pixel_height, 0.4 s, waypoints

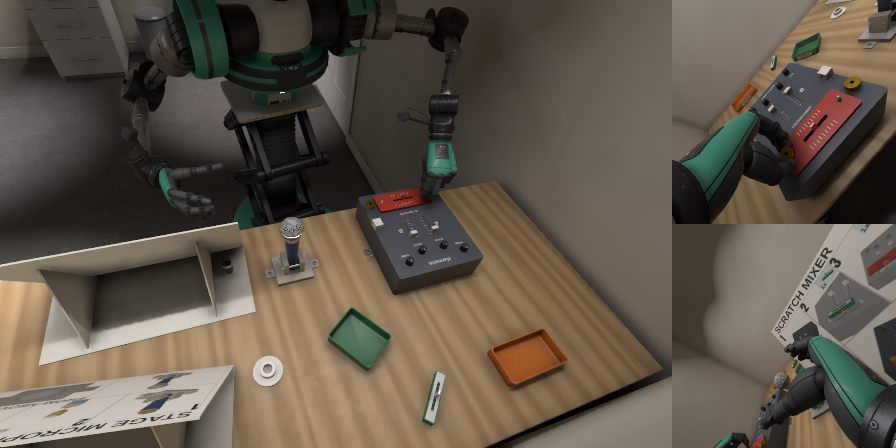R -222 531 551, 99 -16 2, 2 0 -100, 96, tips 15 -12 123, 21 106 124, 4 106 125, -13 107 122, -28 104 102. L 295 642 693, 0 100 -1, -2 1 100, 17, tips 16 -30 124, 24 -62 125, 6 -62 125, -10 -42 56, -22 -41 51. Base. Camera 744, 6 76 65, 100 -8 0

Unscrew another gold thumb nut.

R212184213 L424189101499412501485t501486496i498511496m500505498r500498499l500500500 B500500500
